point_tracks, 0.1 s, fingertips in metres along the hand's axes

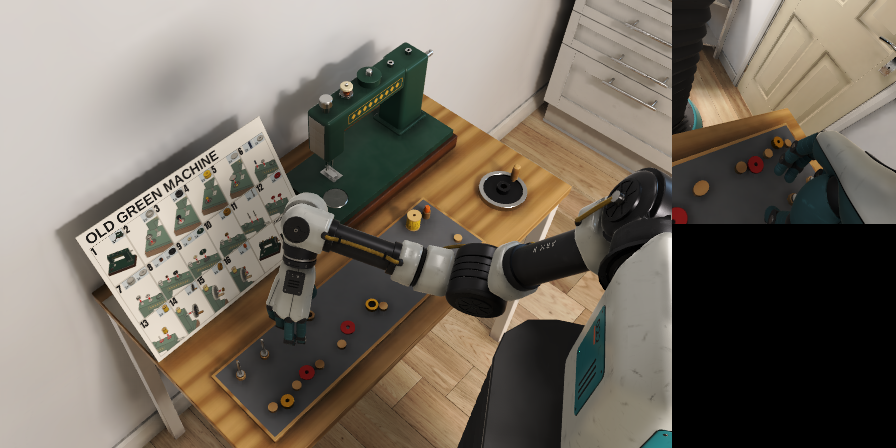R -64 189 1278, -1 62 79, -24 76 -60, 33, tips 15 23 124, 24 71 125, 7 71 125, -10 40 66, -21 39 59. Base. Camera 1222, 0 -61 -80
0: (298.3, 289.6, 1.184)
1: (304.0, 312.7, 1.294)
2: (296.4, 337.2, 1.262)
3 thumb: (0.015, 0.023, 0.124)
4 index: (0.024, 0.071, 0.125)
5 middle: (0.007, 0.071, 0.125)
6 ring: (-0.010, 0.040, 0.066)
7 little: (-0.021, 0.039, 0.059)
base: (0.000, 0.000, 0.000)

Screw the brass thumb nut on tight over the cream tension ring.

0: (292.2, 311.9, 1.165)
1: (296.3, 333.7, 1.275)
2: (293.6, 359.7, 1.242)
4 index: (0.024, 0.072, 0.125)
6 ring: (-0.010, 0.040, 0.065)
